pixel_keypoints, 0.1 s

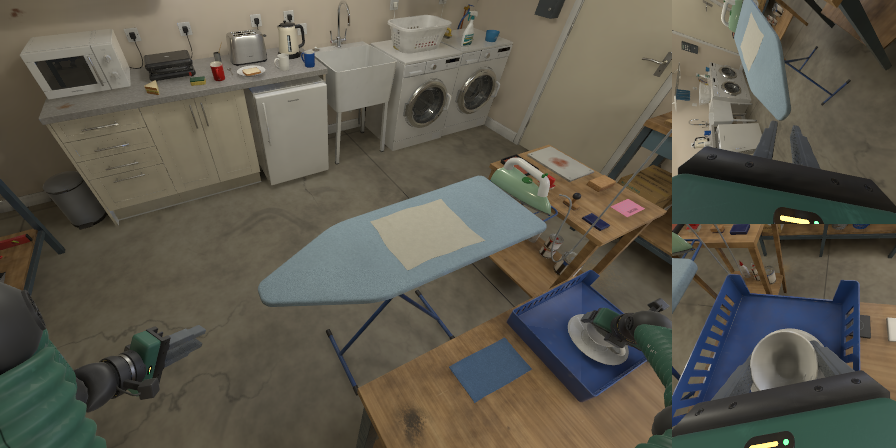R 749 292 893, 38 29 88, 74 48 -47, 86. L -315 256 722, 40 -5 92, -31 93 18, 24. Base. Head 0 45. Camera 867, 0 -70 -71

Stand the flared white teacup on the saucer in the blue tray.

R780657510745641506783674512 L310703500358680500362655500 B500500500
